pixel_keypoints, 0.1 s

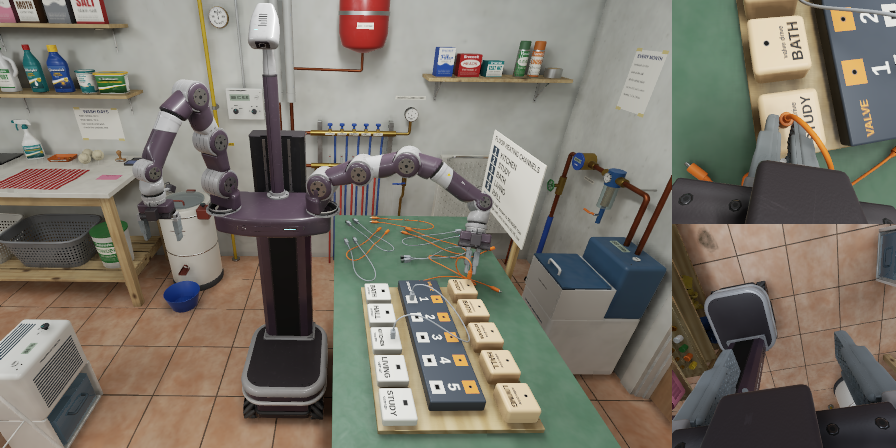R -564 38 1219, -1 88 48, -100 -2 0, 94. L 435 150 1211, -18 98 -9, -95 -15 26, 12. Base. Camera 823, 1 -88 -48

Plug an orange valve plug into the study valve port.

R320466500 L637514501629567500635569502 B500500500
